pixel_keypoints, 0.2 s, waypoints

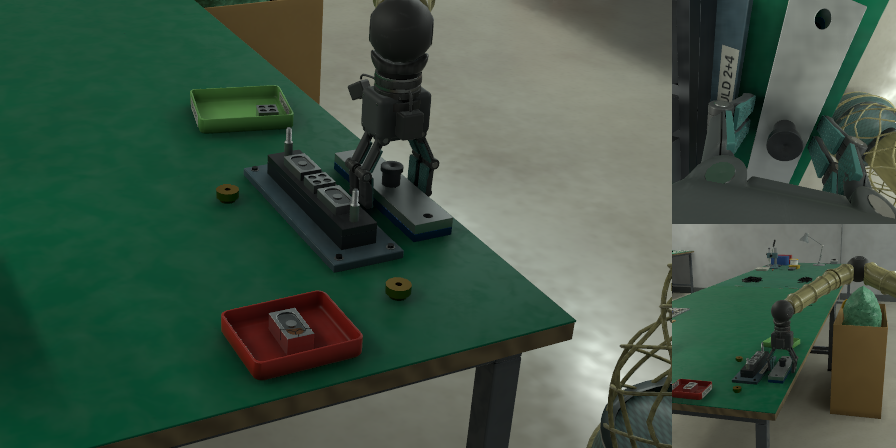R 76 -51 1569, -4 88 47, 90 -18 40, 79. Base. Camera 716, 4 -88 -47

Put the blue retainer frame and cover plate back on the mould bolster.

R558326500534449505573439495 B500500500
